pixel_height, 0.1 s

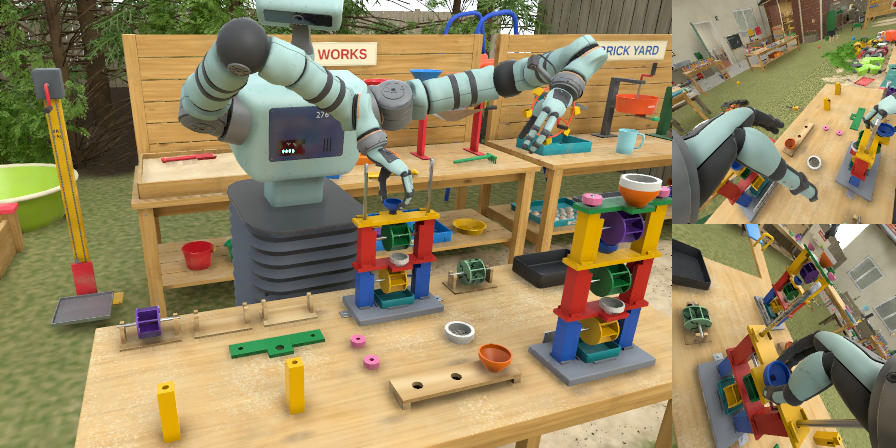R 125 351 1027, 0 100 0, 75 0 -67, 33, tips 13 15 104, 18 60 105, 3 61 105. L 373 213 1000, -49 87 10, 21 0 98, 81, tips 13 10 103, 18 -89 104, 3 -90 105. Base. Camera 594, 0 37 93, 100 -1 0

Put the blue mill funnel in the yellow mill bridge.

R394202238500500500485t501513497i499492498m500496499 L525139381 B500500500
